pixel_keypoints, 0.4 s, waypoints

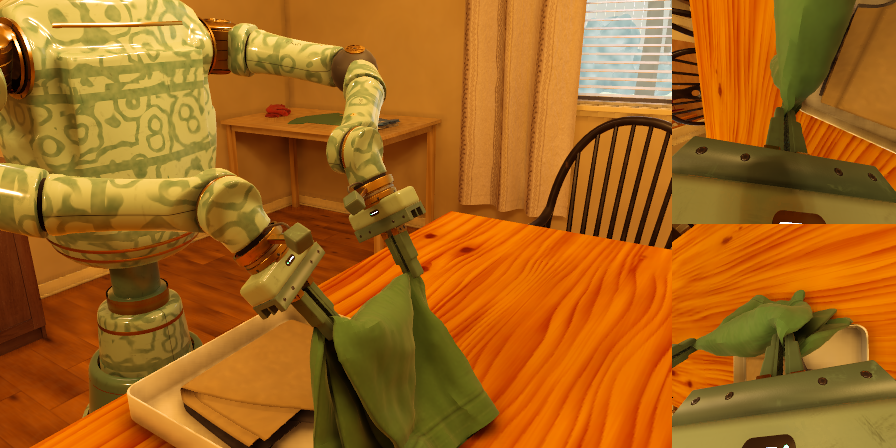R -5 131 751, 63 74 24, -41 58 -71, 5. L 120 73 916, 43 90 -2, -67 33 67, 3. Base. Camera 1332, -3 -95 -32

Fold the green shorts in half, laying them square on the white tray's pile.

R414557535476646532469663537 L521473530547576530560568528 B500500500
